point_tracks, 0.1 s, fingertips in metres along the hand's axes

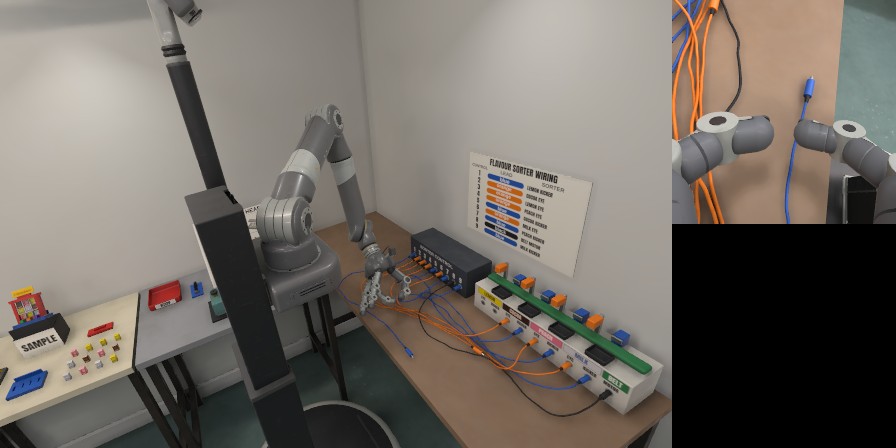R 205 251 1146, 43 82 -39, -83 19 -52, 13, tips 0 -19 158, 30 125 157, 0 17 160, -30 125 156. Base. Camera 882, -14 -88 -45
0: (380.1, 267.7, 1.193)
1: (401.2, 297.9, 1.154)
2: (393.7, 300.9, 1.137)
3 thumb: (0.000, -0.019, 0.158)
4 index: (0.030, 0.125, 0.157)
5 middle: (0.000, 0.017, 0.160)
6 ring: (-0.030, 0.125, 0.156)
base: (0.000, 0.000, 0.000)

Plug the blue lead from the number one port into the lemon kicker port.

0: (384.5, 278.4, 1.170)
1: (402.7, 311.6, 1.130)
2: (394.1, 314.3, 1.117)
4 index: (0.030, 0.124, 0.157)
